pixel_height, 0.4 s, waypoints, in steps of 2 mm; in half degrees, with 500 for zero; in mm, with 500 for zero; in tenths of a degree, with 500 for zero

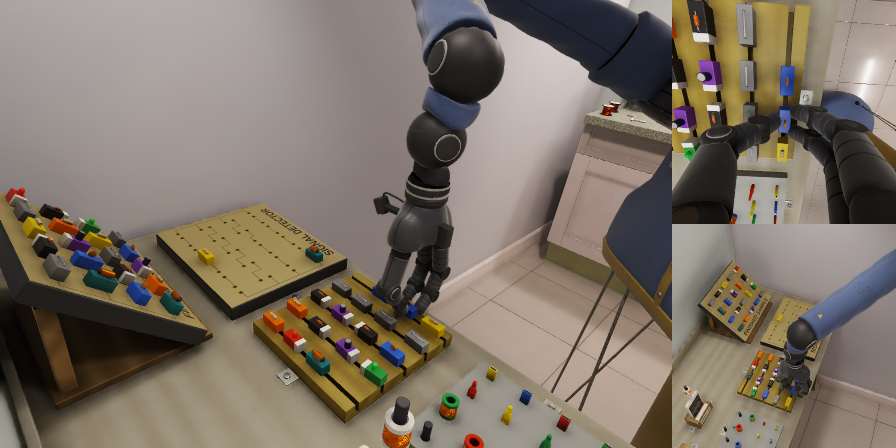R 142 434 567, 0 100 -1, 75 1 66, 9, tips 0 -15 175, 15 16 177, -15 16 178. Base. Camera 1261, 3 47 88, 100 -7 0

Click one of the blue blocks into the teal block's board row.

R409282430500500500491t500537478i500469485m500468483 B500500500
